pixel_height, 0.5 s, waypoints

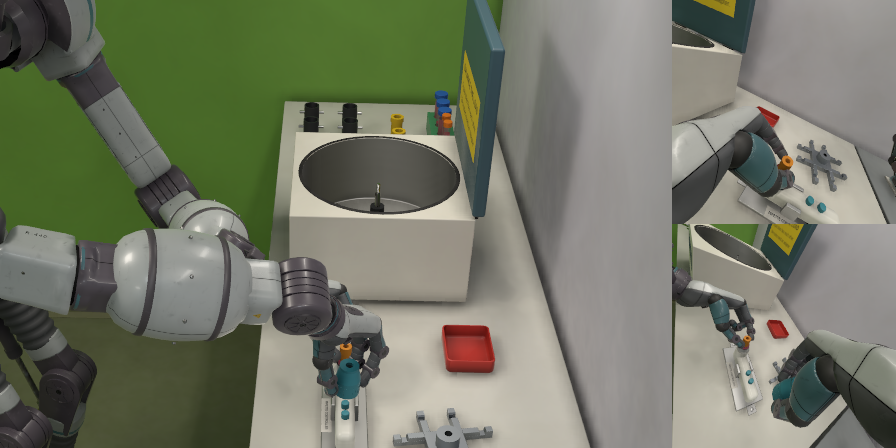R 43 1020 1197, 0 100 1, 73 0 68, 30, tips 22 29 153, 30 78 154, 6 80 155. L 42 1102 1371, 44 61 -66, -83 0 -56, 9, tips 21 -38 153, 23 -79 155, 9 -54 93. Base. Camera 1215, 1 53 85, 100 -3 0

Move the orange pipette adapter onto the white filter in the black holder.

R345376195500500500485t499511498i499497500m500491497 L342346114500500500491t501493498i501507498m500501496 B500500500
